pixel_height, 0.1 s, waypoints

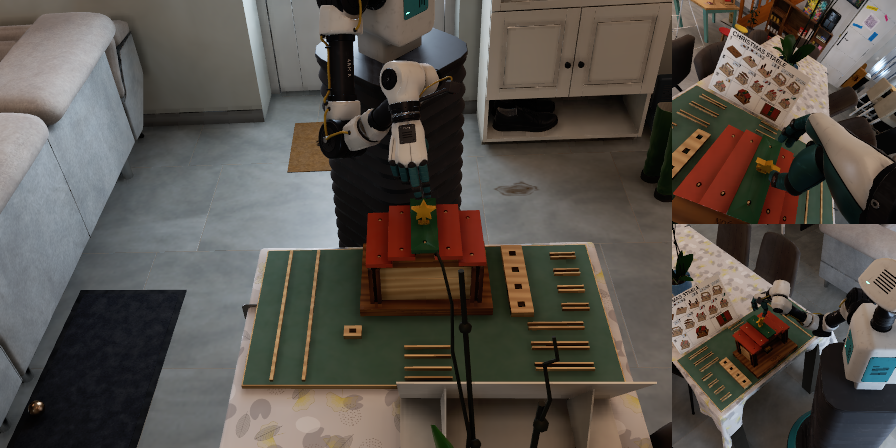R 101 928 1159, 15 99 -4, -10 -3 -99, 45, tips 15 17 124, 24 77 125, 7 77 125, -10 40 66, -21 40 59. Base. Camera 1254, -6 66 75, 100 9 0

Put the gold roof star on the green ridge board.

done
